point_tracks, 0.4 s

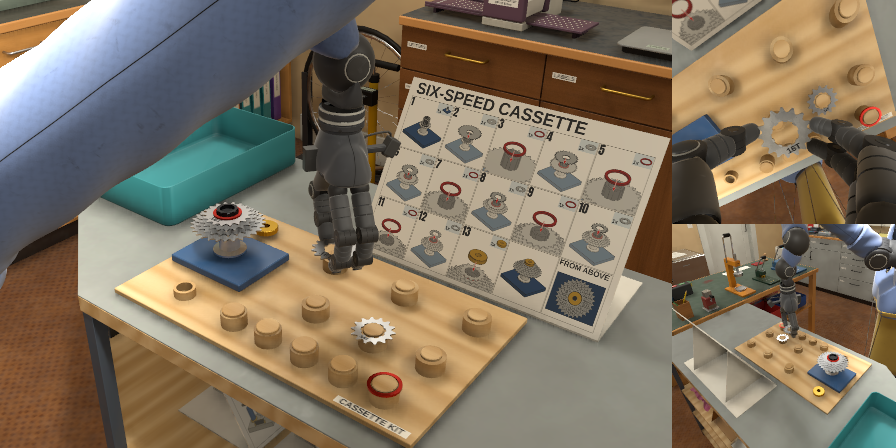R 0 32 1091, -4 89 46, 33 44 -83, 61, tips 0 -42 171, 15 41 172, -15 41 172. Base. Camera 691, 1 -87 -49
0: (338.5, 166.6, 1.036)
1: (325.8, 233.0, 1.124)
2: (345.4, 260.2, 1.057)
3: (0.000, -0.042, 0.171)
4: (0.015, 0.041, 0.172)
5: (-0.015, 0.041, 0.172)
base: (0.000, 0.000, 0.000)

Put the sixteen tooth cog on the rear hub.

0: (287.3, 140.3, 1.088)
1: (278.8, 207.8, 1.170)
2: (291.7, 227.8, 1.115)
3: (0.000, -0.039, 0.170)
4: (0.015, 0.038, 0.171)
5: (-0.015, 0.039, 0.171)
